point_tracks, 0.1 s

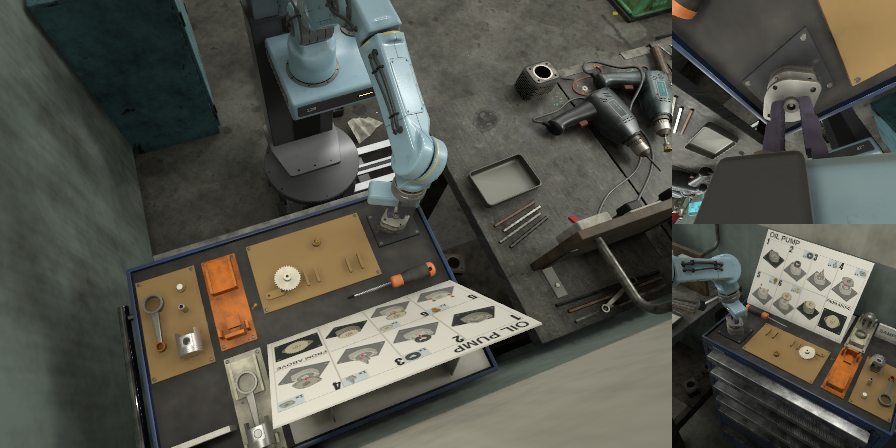R 141 -24 904, -4 50 87, -100 -9 1, 15. Base. Camera 874, 3 -41 -91
0: (409.6, 180.1, 0.800)
1: (407.0, 212.7, 0.904)
2: (391.0, 211.3, 0.904)
base: (0.000, 0.000, 0.000)

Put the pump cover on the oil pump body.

0: (409.6, 181.2, 0.805)
1: (403.6, 213.2, 0.909)
2: (394.4, 212.4, 0.909)
